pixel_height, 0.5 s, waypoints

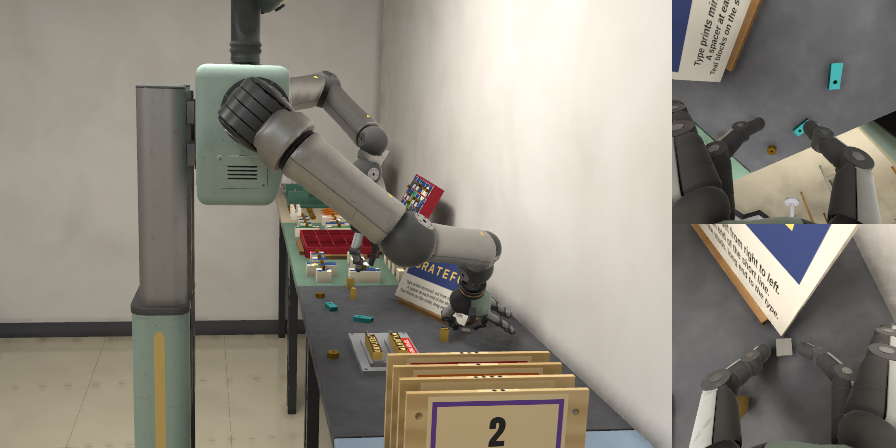R 322 587 1828, 6 76 64, 100 -4 -5, 30, tips 0 -25 145, 23 100 131, 0 22 147, -23 103 129. L 87 484 2007, 3 100 5, -53 5 -85, 44, tips 0 32 145, 23 -103 129, 0 -30 147, -23 -102 129. Base. Camera 611, 0 19 98, 100 -2 0

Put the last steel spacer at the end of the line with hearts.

R465324022500500500481t500509500i500503497m500489500r500499501 L365261127500500500501t500500500i500501500m500500500r500500500 B500500500
